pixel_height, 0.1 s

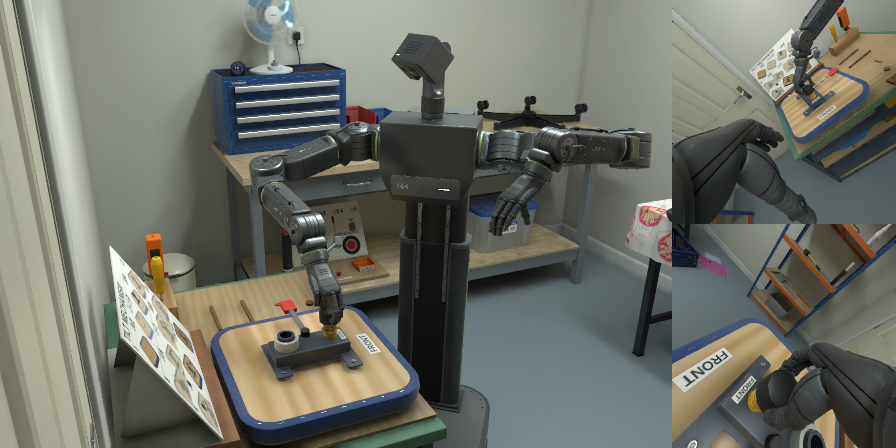R -24 719 1276, -3 100 2, 45 3 -89, 42, tips 12 12 105, 20 67 105, 5 67 105, -8 33 49, -18 33 45. L 383 521 1310, 0 100 0, 89 0 45, 81, tips 13 10 103, 18 -89 104, 3 -90 105, -11 -90 102, -24 -88 86. Base. Camera 890, 0 36 93, 100 1 0

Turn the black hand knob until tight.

R329312172499570499485t503524495i499488498m500488497r500501499l500501499 L509224369 B500500500
